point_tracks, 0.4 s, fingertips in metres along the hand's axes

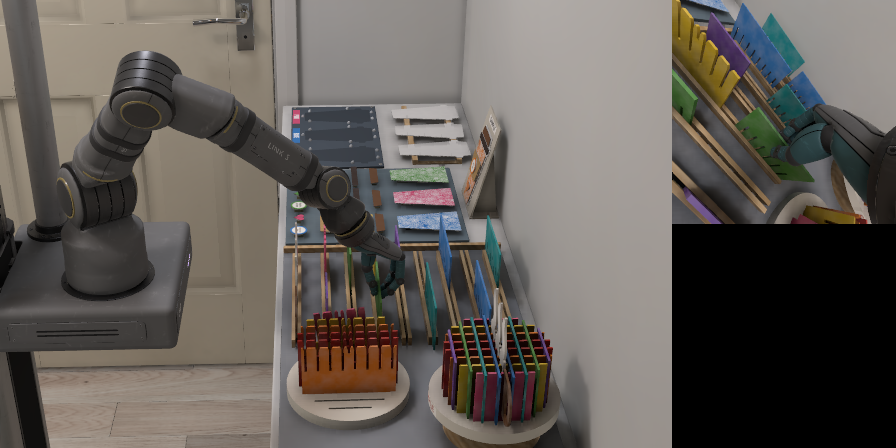R 70 105 1731, -8 89 46, 99 0 17, 0, tips 12 33 105, 17 45 104, 3 43 104. Base. Camera 1811, 0 -87 -49
0: (385.7, 222.2, 1.676)
1: (372.2, 288.1, 1.729)
2: (384.4, 288.0, 1.733)
3 thumb: (0.012, 0.033, 0.105)
4 index: (0.017, 0.045, 0.104)
5 middle: (0.003, 0.043, 0.104)
base: (0.000, 0.000, 0.000)

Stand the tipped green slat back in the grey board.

0: (385.1, 222.8, 1.681)
1: (372.2, 289.6, 1.732)
2: (384.3, 289.4, 1.735)
3 thumb: (0.014, 0.043, 0.101)
4 index: (0.017, 0.039, 0.102)
5 middle: (0.004, 0.040, 0.103)
base: (0.000, 0.000, 0.001)
